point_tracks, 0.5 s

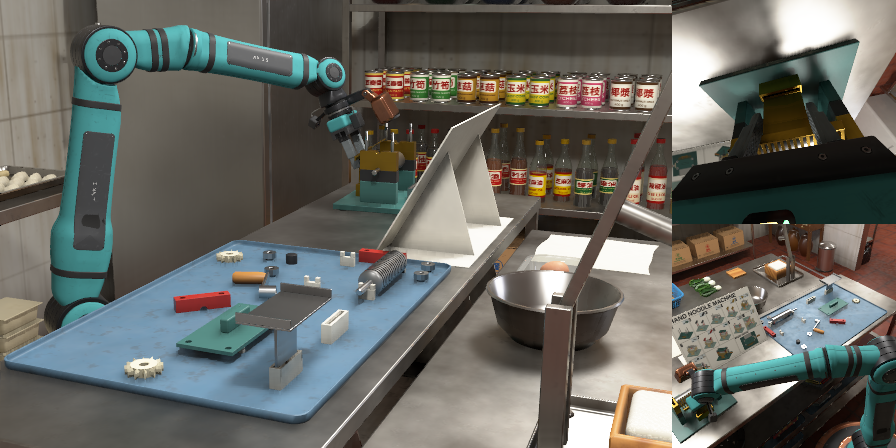R 61 -157 2223, 40 91 12, 34 -26 90, 60. Base. Camera 495, 0 -97 -25
0: (340.3, 115.2, 2.209)
1: (354.4, 163.0, 2.187)
2: (364.4, 156.6, 2.258)
base: (0.000, 0.000, 0.000)

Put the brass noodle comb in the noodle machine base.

0: (339.1, 118.5, 2.205)
1: (354.4, 166.0, 2.190)
2: (363.2, 159.8, 2.252)
